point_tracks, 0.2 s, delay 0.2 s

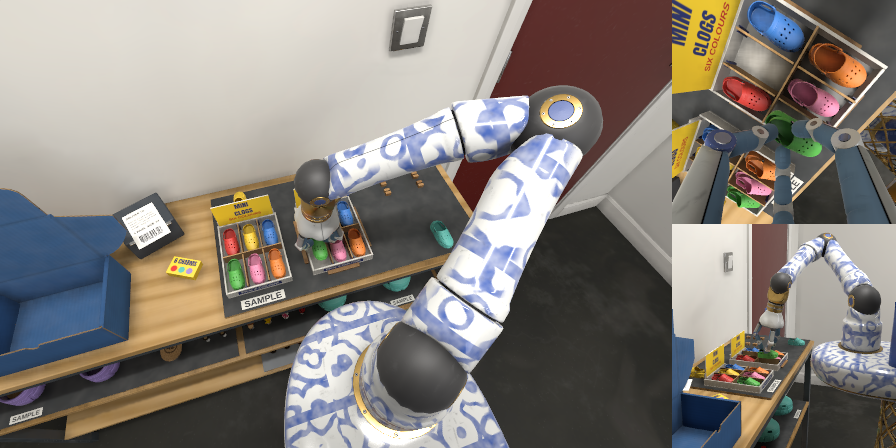R -44 29 759, -6 38 92, 29 89 -35, 21, tips 0 -16 145, 18 8 146, -18 9 146. Base. Head -17 56. Camera 732, 0 -56 -83
0: (316.0, 214.6, 0.648)
1: (313.3, 227.5, 0.766)
2: (318.2, 243.5, 0.752)
3: (0.000, -0.016, 0.145)
4: (0.018, 0.008, 0.146)
5: (-0.018, 0.009, 0.146)
base: (0.000, 0.000, 0.000)
head: (-0.299, 0.978)

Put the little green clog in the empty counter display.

0: (316.2, 216.9, 0.655)
1: (314.2, 232.2, 0.770)
2: (317.3, 242.4, 0.761)
4: (0.013, 0.007, 0.144)
5: (-0.012, 0.007, 0.144)
